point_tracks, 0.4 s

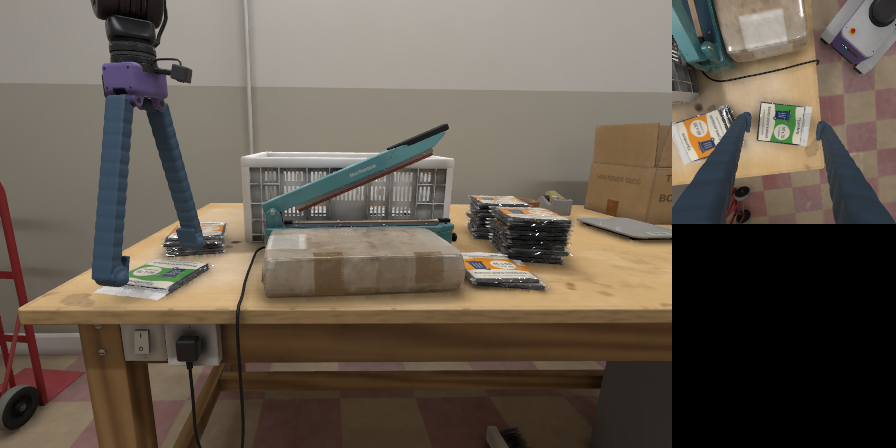R -311 56 622, 0 97 22, -21 22 -95, 172. Camera 997, 1 -97 -23
0: (148.4, 186.6, 0.595)
1: (189.5, 240.7, 0.713)
2: (112.2, 275.0, 0.530)

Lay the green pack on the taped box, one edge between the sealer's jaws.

0: (150.3, 201.6, 0.600)
1: (190.7, 252.3, 0.719)
2: (114.9, 291.2, 0.537)
